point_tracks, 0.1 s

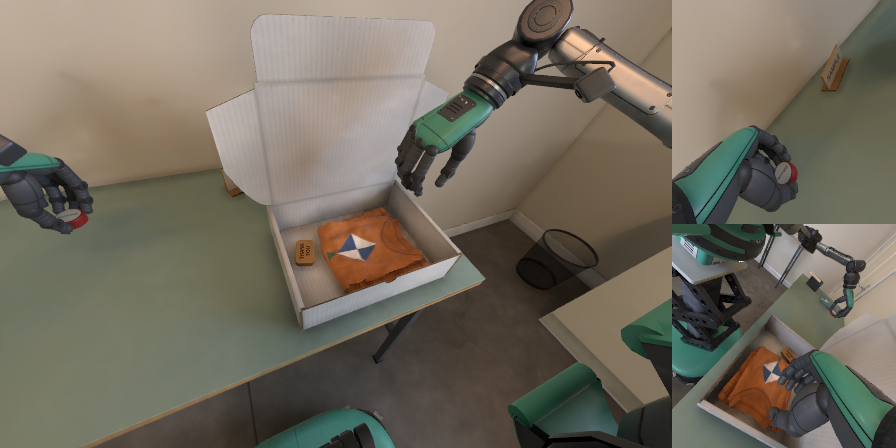R 158 -68 408, 1 66 75, -93 29 -24, 32, tips 15 23 124, 21 70 125, 4 70 125, -13 71 122, -28 72 109. L -413 -13 375, -10 69 72, 14 73 -67, 28, tips 15 -25 124, 21 -67 126, 4 -69 126, -13 -63 122, -28 -65 109. Base. Head -22 36. Camera 421, 8 -68 -73
0: (453.6, 111.9, 0.318)
1: (440.4, 179.2, 0.415)
2: (414.8, 186.7, 0.402)
3: (0.015, 0.023, 0.124)
4: (0.021, 0.070, 0.125)
5: (0.004, 0.070, 0.125)
6: (-0.013, 0.071, 0.122)
7: (-0.028, 0.072, 0.109)
10: (2.0, 144.1, 0.289)
11: (61.4, 226.2, 0.359)
12: (79.8, 204.6, 0.392)
13: (0.015, -0.025, 0.124)
14: (0.021, -0.067, 0.126)
15: (0.004, -0.069, 0.126)
16: (-0.013, -0.063, 0.122)
17: (-0.028, -0.065, 0.109)
base: (0.000, 0.000, 0.000)
head: (-0.385, 0.630)

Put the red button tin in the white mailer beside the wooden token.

0: (453.7, 111.8, 0.318)
1: (440.4, 179.1, 0.415)
2: (415.0, 186.6, 0.402)
4: (0.021, 0.071, 0.125)
6: (-0.012, 0.071, 0.122)
7: (-0.028, 0.073, 0.109)
10: (26.9, 146.3, 0.286)
11: (83.7, 225.4, 0.360)
12: (96.4, 210.4, 0.383)
13: (0.015, -0.034, 0.122)
14: (0.021, -0.064, 0.125)
15: (0.004, -0.063, 0.124)
16: (-0.013, -0.064, 0.122)
17: (-0.028, -0.066, 0.109)
